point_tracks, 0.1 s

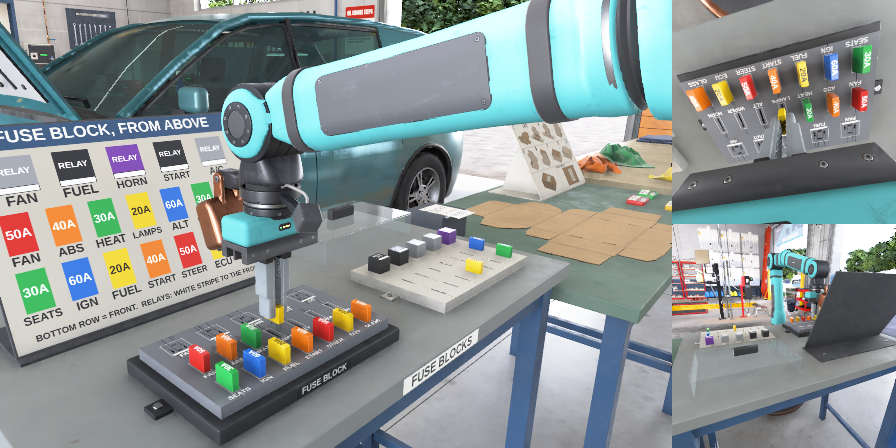R -78 100 652, -1 96 28, -68 20 -71, 8. Camera 354, 1 -96 -28
0: (269.9, 210.2, 0.618)
1: (280.6, 300.7, 0.662)
2: (263.5, 307.6, 0.642)

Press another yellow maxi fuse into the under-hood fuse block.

0: (270.1, 216.9, 0.620)
1: (278.4, 307.5, 0.661)
2: (266.1, 312.6, 0.647)
